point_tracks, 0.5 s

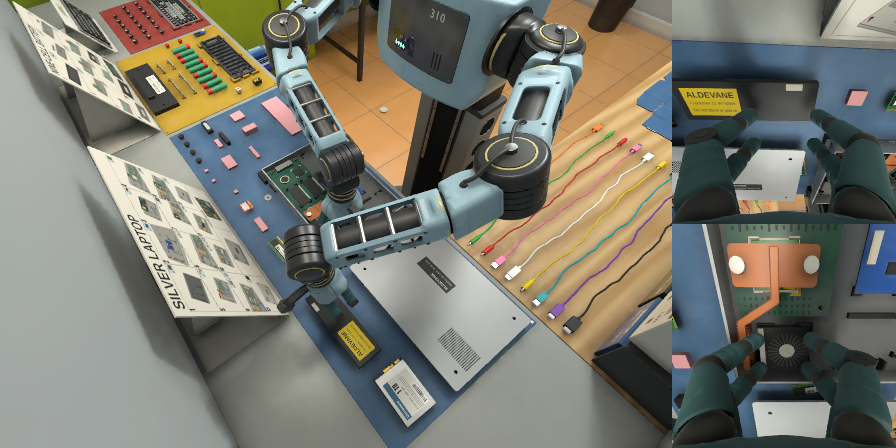R 15 10 847, 2 55 84, 79 -52 32, 40, tips 19 -28 131, 19 28 131, -19 28 131, -19 -28 131. L -9 141 730, 16 44 88, -62 -65 44, 54, tips 18 35 131, 19 -35 131, -19 -35 131, -19 35 131. Base. Camera 750, -2 -55 -84
0: (341.0, 195.9, 0.747)
1: (331.3, 233.8, 0.838)
2: (351.5, 220.5, 0.857)
3: (0.019, -0.028, 0.131)
4: (0.019, 0.028, 0.131)
5: (-0.019, 0.028, 0.131)
6: (-0.019, -0.028, 0.131)
10: (319.0, 273.7, 0.624)
11: (319.5, 279.6, 0.746)
12: (342.3, 306.5, 0.714)
13: (0.018, 0.035, 0.131)
14: (0.019, -0.035, 0.131)
15: (-0.019, -0.035, 0.131)
16: (-0.019, 0.035, 0.131)
base: (0.000, 0.000, 0.000)

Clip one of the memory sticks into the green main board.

0: (339.9, 190.3, 0.734)
1: (329.4, 229.9, 0.824)
2: (351.4, 215.5, 0.845)
3: (0.019, -0.031, 0.131)
4: (0.019, 0.030, 0.131)
5: (-0.019, 0.030, 0.131)
6: (-0.019, -0.030, 0.131)
10: (318.9, 273.6, 0.624)
11: (319.5, 279.5, 0.746)
12: (342.2, 306.5, 0.714)
14: (0.019, -0.036, 0.131)
